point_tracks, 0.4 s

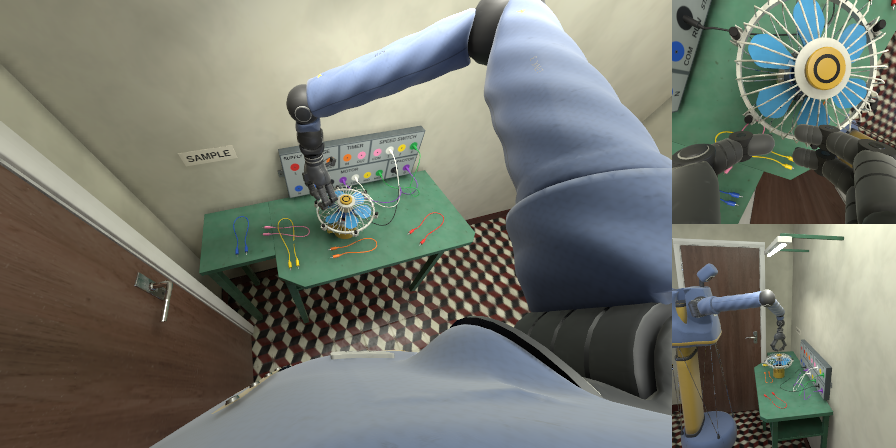R -58 -86 856, 7 65 75, 60 57 -55, 21, tips 0 -23 158, 15 21 160, -15 21 160. Base. Head -12 53. Camera 848, 0 -60 -80
0: (315.7, 174.9, 0.765)
1: (316.9, 197.7, 0.867)
2: (323.0, 203.4, 0.844)
3: (0.000, -0.023, 0.158)
4: (0.015, 0.021, 0.160)
5: (-0.015, 0.021, 0.160)
base: (0.000, 0.000, 0.000)
head: (-0.218, 0.918)

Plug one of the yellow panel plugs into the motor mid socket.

0: (294.7, 200.3, 0.766)
1: (296.8, 220.9, 0.865)
2: (305.8, 224.3, 0.851)
4: (0.015, 0.022, 0.161)
5: (-0.015, 0.022, 0.161)
